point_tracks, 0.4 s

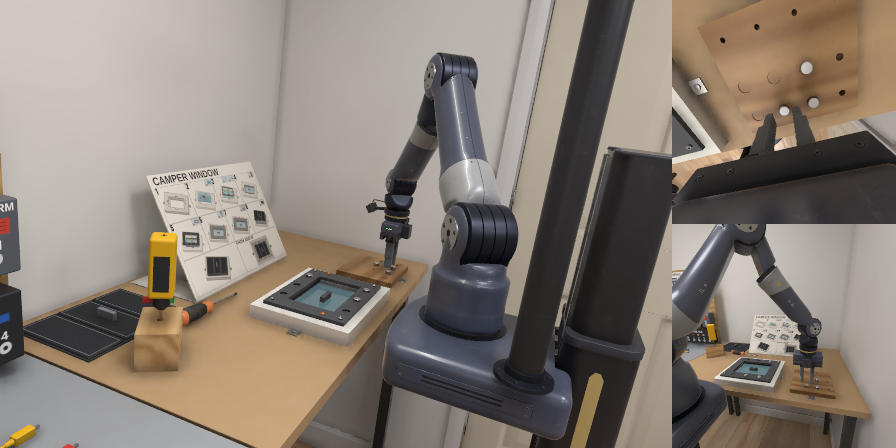R 150 105 1362, -11 96 25, 39 -19 90, 26. Base. Camera 481, 11 -96 -25
0: (394.8, 219.1, 1.332)
1: (386.4, 262.8, 1.341)
2: (391.2, 258.5, 1.383)
base: (0.000, 0.000, 0.000)

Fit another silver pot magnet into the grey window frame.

0: (394.2, 221.8, 1.335)
1: (385.8, 265.4, 1.344)
2: (390.6, 261.1, 1.385)
